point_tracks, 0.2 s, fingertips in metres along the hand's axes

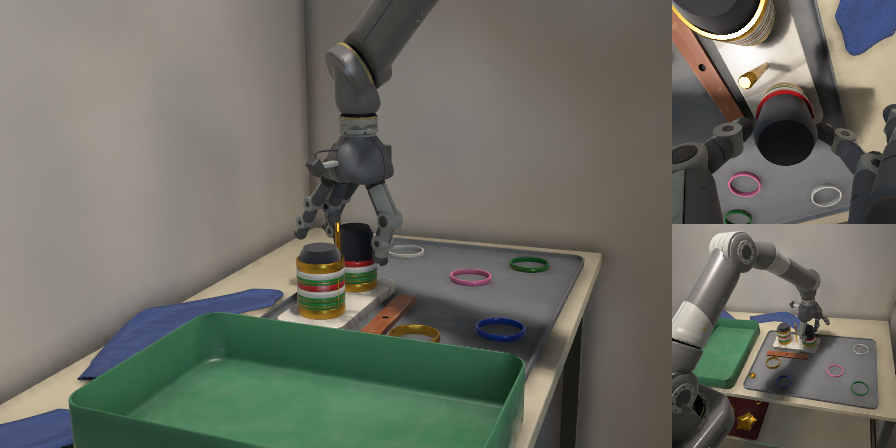R 37 31 1253, 1 97 26, -65 -19 74, 70, tips 0 -48 176, 30 112 167, 0 46 178, -30 111 167. Camera 433, -2 -97 -25
0: (357.8, 168.5, 1.222)
1: (377.9, 248.9, 1.220)
2: (339.8, 237.1, 1.286)
3 thumb: (0.000, -0.048, 0.176)
4 index: (0.030, 0.112, 0.167)
5 middle: (0.000, 0.046, 0.178)
6 ring: (-0.030, 0.111, 0.167)

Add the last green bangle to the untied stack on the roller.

0: (381.8, 160.1, 1.234)
1: (400.1, 240.0, 1.235)
2: (362.4, 226.6, 1.303)
3 thumb: (0.000, -0.049, 0.176)
4 index: (0.030, 0.123, 0.159)
5 middle: (0.000, 0.045, 0.178)
6 ring: (-0.030, 0.122, 0.159)
